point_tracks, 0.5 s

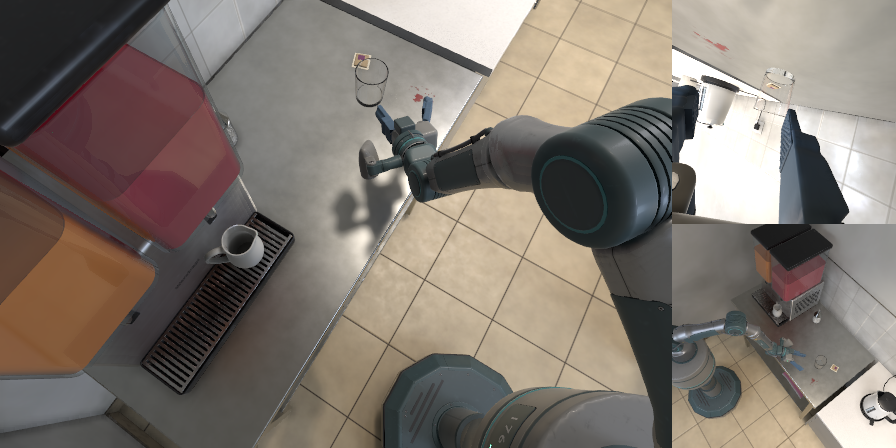R 106 -248 881, -28 -67 69, -95 30 -10, 90. Camera 842, -1 -35 -94
0: (404.3, 140.5, 0.799)
1: (405.5, 105.8, 0.887)
2: (359.4, 119.0, 0.875)

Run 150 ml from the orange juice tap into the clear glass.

0: (381.6, 114.7, 0.860)
1: (383.9, 84.7, 0.949)
2: (340.9, 97.3, 0.937)
